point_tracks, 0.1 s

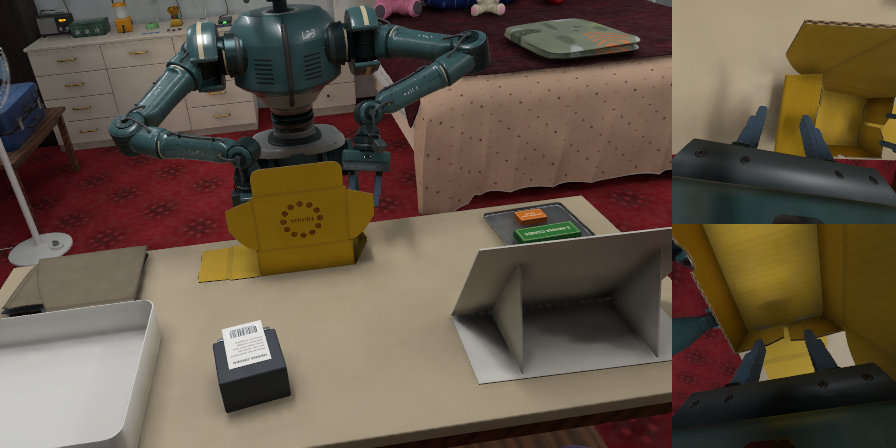R -192 20 1405, 7 87 49, 11 49 -87, 54. L 68 -56 1392, -4 99 13, -100 -3 -8, 47. Base. Camera 1593, -8 -86 -51
0: (249.3, 187.0, 1.345)
1: (256.5, 223.7, 1.437)
2: (256.2, 238.9, 1.372)
10: (365.4, 150.0, 1.376)
11: (349.3, 199.5, 1.389)
12: (376.8, 200.4, 1.395)
base: (0.000, 0.000, 0.000)

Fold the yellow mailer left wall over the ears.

0: (249.3, 192.5, 1.349)
1: (256.6, 228.0, 1.443)
2: (256.2, 244.0, 1.378)
10: (361.3, 159.6, 1.381)
11: (336.0, 205.7, 1.392)
12: (368.0, 211.3, 1.400)
